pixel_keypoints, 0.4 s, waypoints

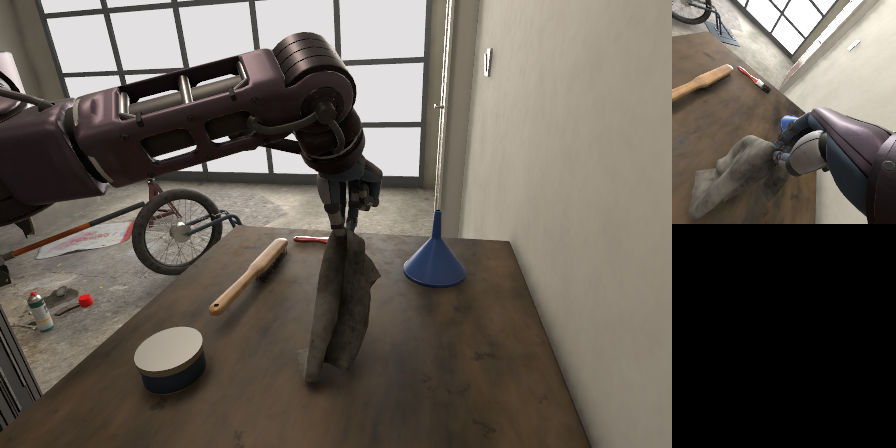R 8 7 478, 4 92 39, 34 -38 86, 0, tips 13 36 102, 19 48 104, 5 46 104, -8 36 47, -18 35 43. Camera 381, -4 -92 -40

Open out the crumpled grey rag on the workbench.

R504328624504465611510457615t500503499i500499500m500499499r500500500l500500500
